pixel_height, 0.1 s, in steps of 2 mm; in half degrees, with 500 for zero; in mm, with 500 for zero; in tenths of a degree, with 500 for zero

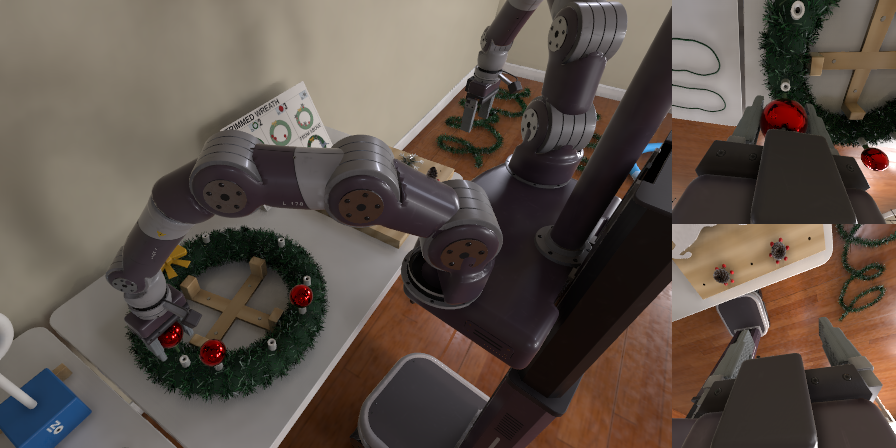R 405 586 1038, 0 100 0, 67 0 74, 94. L -322 723 409, 1 100 -1, 56 0 83, 56. Base. Camera 1652, 0 70 72, 100 0 0

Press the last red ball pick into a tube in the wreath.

R474119533 L172339465500500500490 B500500500
